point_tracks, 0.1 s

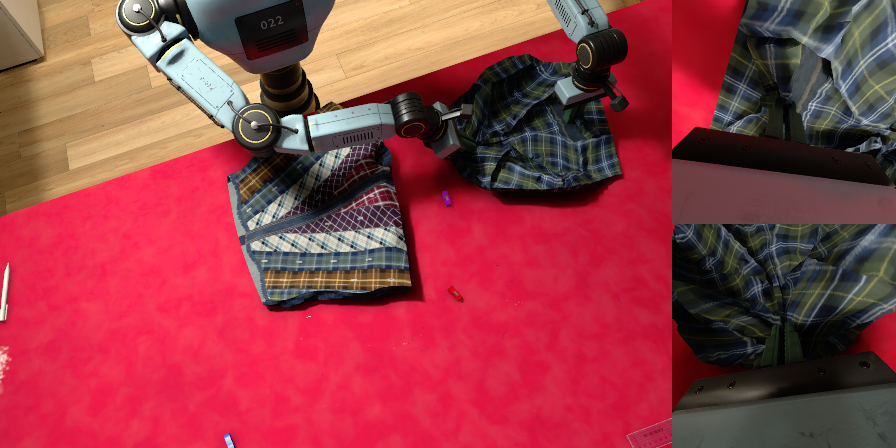R 295 -179 1264, 72 17 67, 19 88 -44, 5. L 528 -241 1274, 9 44 89, -95 32 -6, 5. Camera 1108, -9 -43 -90
0: (435.2, 127.2, 1.184)
1: (466.2, 138.0, 1.270)
2: (469.5, 147.3, 1.259)
10: (586.6, 79.9, 1.167)
11: (565.3, 117.2, 1.273)
12: (575.5, 113.8, 1.275)

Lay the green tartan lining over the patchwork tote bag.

0: (436.1, 119.7, 1.159)
1: (467.3, 131.1, 1.245)
2: (470.9, 141.2, 1.234)
10: (591.3, 70.9, 1.141)
11: (570.4, 109.2, 1.248)
12: (578.8, 106.4, 1.249)
